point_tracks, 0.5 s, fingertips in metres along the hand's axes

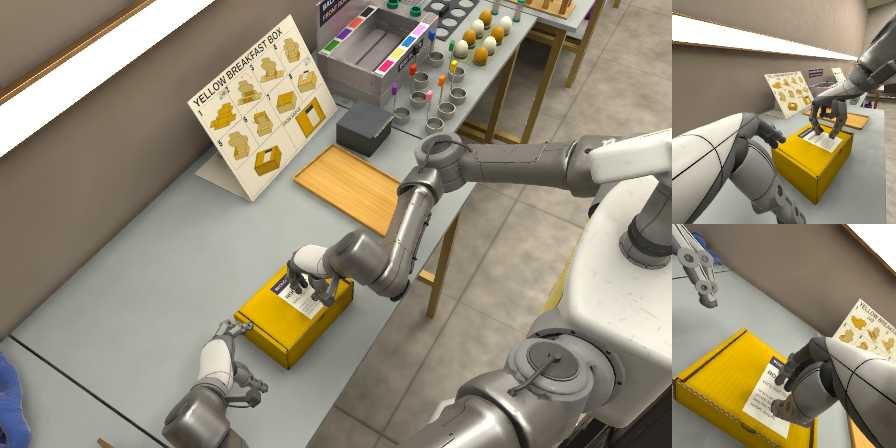R -58 138 1242, -2 62 79, -79 -49 37, 20, tips 16 32 134, 26 68 135, 6 69 135, -11 43 71. L -152 246 1112, 43 21 88, 39 84 -39, 99, tips 9 7 134, 25 -109 136, 7 -109 135, -11 -43 71. Base. Camera 1969, 0 -62 -78
0: (306.0, 256.5, 1.147)
1: (314.5, 294.8, 1.235)
2: (299.7, 284.5, 1.249)
3 thumb: (0.016, 0.032, 0.134)
4 index: (0.026, 0.068, 0.135)
5 middle: (0.006, 0.069, 0.135)
6 ring: (-0.011, 0.043, 0.071)
10: (213.9, 354.6, 1.007)
11: (264.2, 386.0, 1.089)
12: (242.7, 326.6, 1.135)
13 thumb: (0.009, 0.007, 0.134)
14 index: (0.025, -0.109, 0.136)
15 middle: (0.007, -0.109, 0.135)
16 ring: (-0.011, -0.043, 0.071)
base: (0.000, 0.000, 0.000)

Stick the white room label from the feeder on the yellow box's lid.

0: (319.2, 244.0, 1.136)
1: (324.2, 282.1, 1.227)
2: (305.5, 268.2, 1.242)
3 thumb: (0.015, 0.026, 0.134)
4 index: (0.026, 0.075, 0.135)
5 middle: (0.006, 0.076, 0.135)
10: (214.0, 354.7, 1.007)
11: (264.3, 386.0, 1.089)
12: (242.9, 326.7, 1.135)
14 index: (0.025, -0.108, 0.136)
